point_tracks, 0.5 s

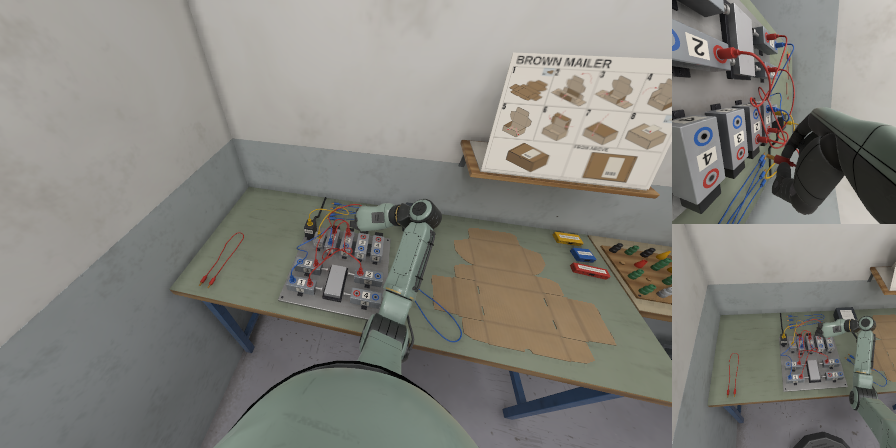R 102 -12 878, -11 -7 99, -99 9 -10, 0, tips 22 41 128, 25 67 130, 8 54 76, -14 52 68. Base. Head 7 46. Camera 755, 0 -70 -72
0: (371.1, 222.0, 0.759)
1: (365.4, 219.5, 0.879)
2: (360.0, 220.0, 0.877)
3: (0.022, 0.041, 0.128)
4: (0.025, 0.067, 0.130)
5: (0.008, 0.054, 0.076)
6: (-0.014, 0.052, 0.068)
base: (0.000, 0.000, 0.000)
head: (0.115, 0.801)

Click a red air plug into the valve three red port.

0: (370.6, 230.2, 0.784)
1: (365.1, 226.6, 0.904)
2: (359.9, 227.2, 0.902)
3: (0.023, 0.048, 0.125)
4: (0.026, 0.061, 0.127)
